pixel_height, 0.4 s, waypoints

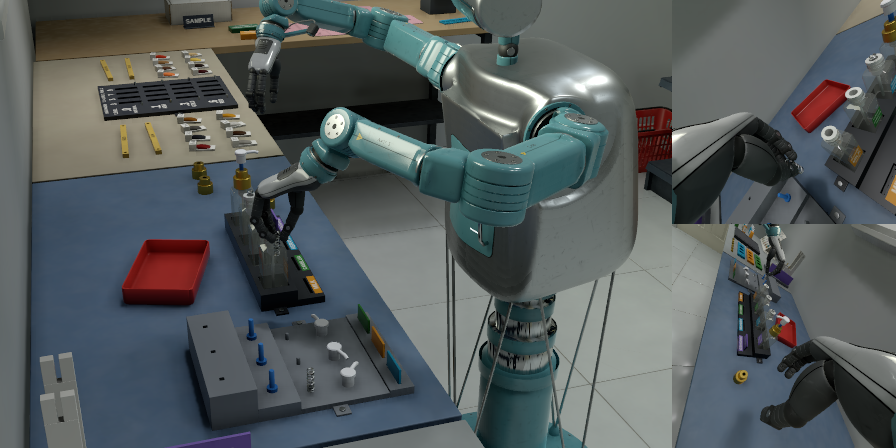R -157 621 1920, 0 100 0, -39 0 -92, 54, tips 15 12 125, 24 81 126, 7 81 126. L -98 672 1362, -7 100 1, 100 7 -5, 3, tips 15 -39 125, 24 -56 126, 6 -57 125. Base. Camera 839, 0 43 90, 100 0 0

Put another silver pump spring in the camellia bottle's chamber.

R265101218500500500501t500499500i500500500m500500500 L264181204501500507497t501494498i499502499m500503499
